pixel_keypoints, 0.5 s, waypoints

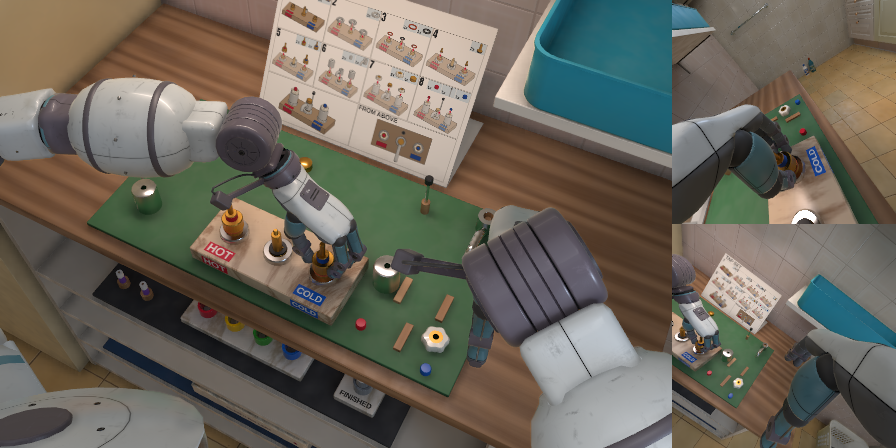R 176 79 783, 1 60 80, 39 -74 54, 119, tips 21 -14 152, 30 130 154, 6 130 155. L -22 56 1153, 1 60 80, -92 -31 24, 26, tips 23 -34 153, 34 -81 154, 9 -81 154. Base. Camera 1043, -1 -60 -80

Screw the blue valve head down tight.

R680512501 L483482499485538502489562496t501480495i498509497m500509497 B500500500
